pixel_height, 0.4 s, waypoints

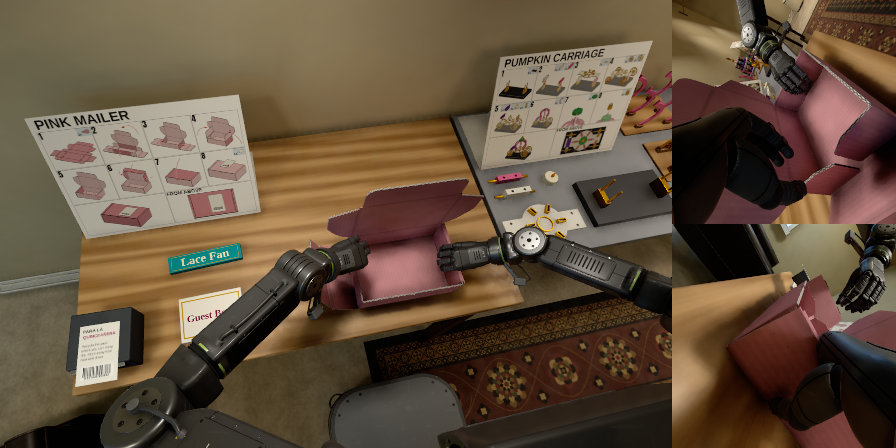R 328 909 329, -32 92 22, -93 -26 -27, 5, tips 10 30 103, 18 47 103, 4 47 104, -11 47 102, -24 50 92. L 77 797 295, 1 91 41, -96 13 -25, 24, tips 13 -20 105, 18 -57 105, 3 -57 105, -11 -58 102, -24 -59 92. Base. Camera 925, 6 90 43, 100 -6 0

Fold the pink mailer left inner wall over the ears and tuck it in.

R443266005500500501495t505521491i500494497m501496498r500497499l501498499 L312274142488494465499t500500500i500500500m500500500r500500500l500500500 B500500500
